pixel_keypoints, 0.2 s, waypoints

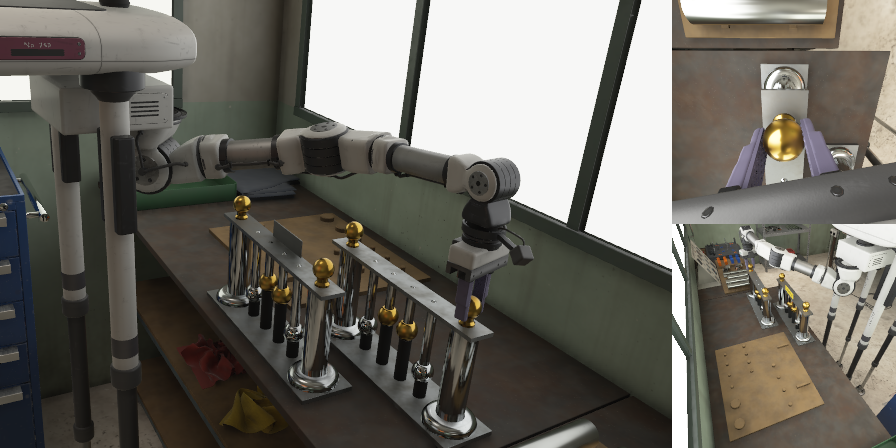R 222 140 1095, -9 93 36, -70 20 -68, 36. Base. Camera 1563, 9 -93 -36

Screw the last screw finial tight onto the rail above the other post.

R643524499644622489619625511
